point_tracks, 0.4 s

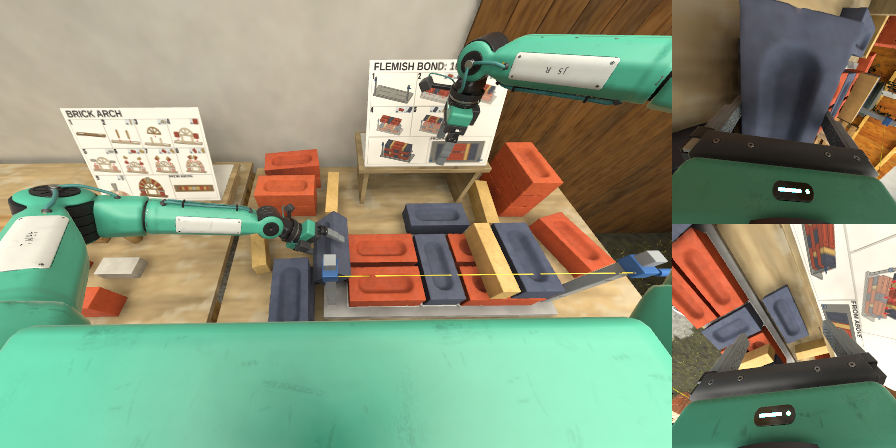R 291 -215 619, 0 56 83, 27 -80 54, 110. L -27 70 716, 73 36 58, 68 -42 -60, 110. Base. Head -1 56. Camera 735, 0 -56 -83
0: (460.6, 101.5, 0.520)
1: (440.1, 160.6, 0.584)
2: (440.7, 131.8, 0.654)
10: (295.4, 232.3, 0.646)
11: (340.8, 237.2, 0.677)
12: (313.9, 252.1, 0.755)
base: (0.000, 0.000, 0.000)
head: (-0.014, 0.976)

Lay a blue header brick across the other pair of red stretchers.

0: (460.5, 101.5, 0.520)
1: (440.0, 160.6, 0.584)
2: (440.6, 131.8, 0.654)
10: (295.3, 232.6, 0.646)
11: (335.7, 240.2, 0.690)
12: (318.2, 249.8, 0.741)
